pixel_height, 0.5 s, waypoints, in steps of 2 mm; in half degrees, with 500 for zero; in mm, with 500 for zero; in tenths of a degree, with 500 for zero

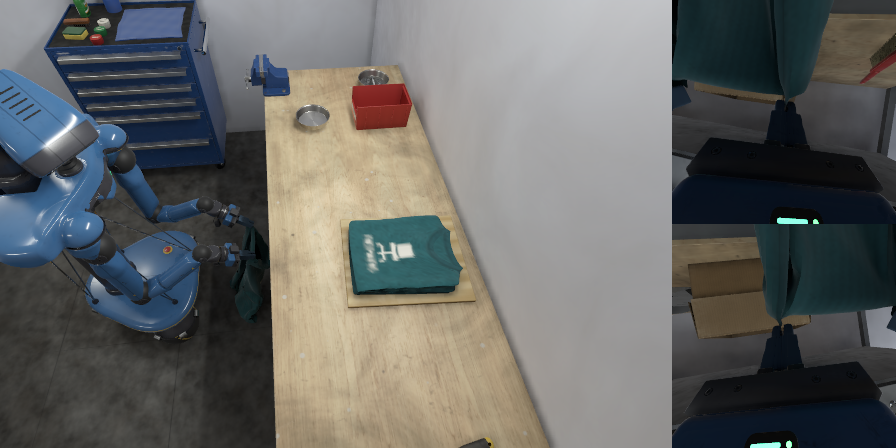R -339 1470 876, 81 52 29, -34 1 94, 3. L -367 1469 1047, 85 51 -10, 12 -1 99, 3. Base. Camera 1991, 2 81 58, 100 -3 0

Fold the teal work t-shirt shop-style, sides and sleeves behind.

R245241312504500488497 L245209314499500488497
